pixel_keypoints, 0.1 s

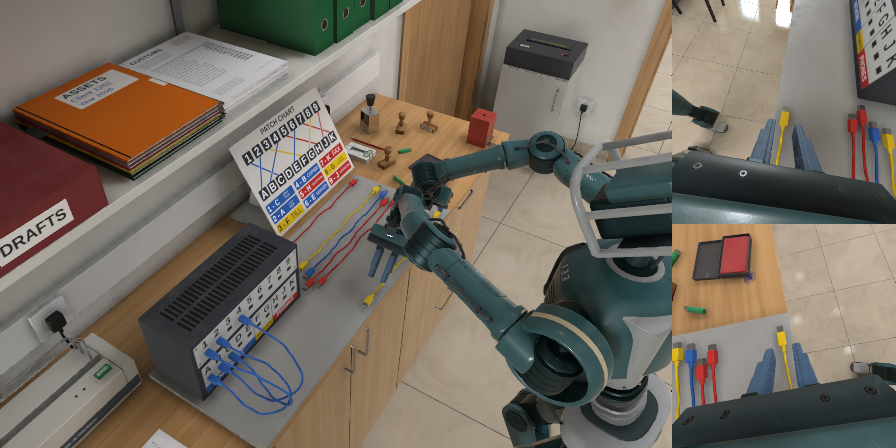R 289 -54 1671, 29 33 90, 85 34 -40, 25. L 108 130 1462, -36 93 11, -82 -36 44, 25. Base. Camera 1150, 0 -75 -66

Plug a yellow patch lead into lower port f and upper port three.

R590454509589473508603482508 L556516511532575509546586510 B500500500
